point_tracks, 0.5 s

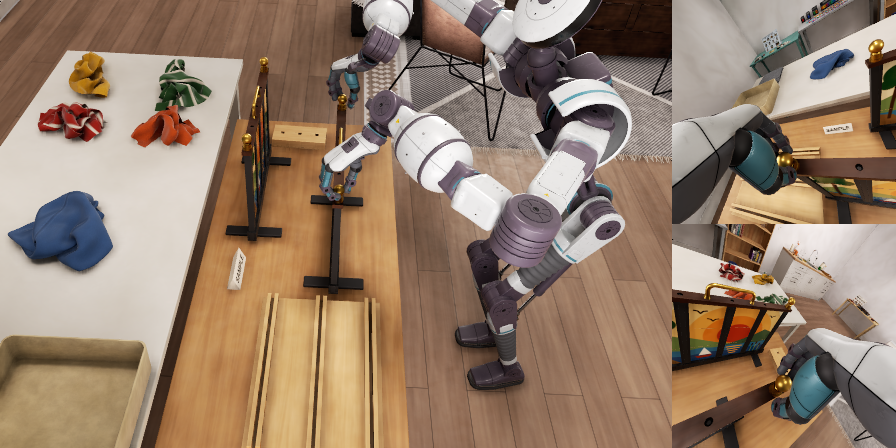R 25 -384 1995, -4 74 67, -63 -54 56, 41, tips 21 27 153, 34 88 155, 10 88 155. L 10 -87 1669, -4 74 67, 90 -27 35, 18, tips 25 -37 153, 34 -79 155, 8 -73 153. Base. Camera 1453, 4 -74 -67
0: (345.2, 61.9, 1.915)
1: (349.6, 101.7, 1.978)
2: (337.0, 93.1, 2.012)
3: (0.021, 0.027, 0.153)
4: (0.034, 0.088, 0.155)
5: (0.010, 0.088, 0.155)
10: (341.5, 150.9, 1.588)
11: (345.7, 187.1, 1.675)
12: (332.4, 190.8, 1.662)
13: (0.025, -0.037, 0.153)
14: (0.034, -0.079, 0.155)
15: (0.008, -0.073, 0.153)
base: (0.000, 0.000, 0.000)

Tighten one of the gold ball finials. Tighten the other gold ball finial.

0: (346.2, 53.1, 1.896)
1: (351.1, 93.7, 1.959)
2: (337.5, 84.9, 1.995)
3: (0.021, 0.026, 0.153)
4: (0.034, 0.090, 0.155)
5: (0.009, 0.090, 0.155)
10: (342.6, 141.3, 1.569)
11: (348.4, 178.1, 1.658)
12: (332.0, 182.5, 1.641)
13: (0.025, -0.032, 0.152)
14: (0.035, -0.084, 0.154)
15: (0.008, -0.079, 0.153)
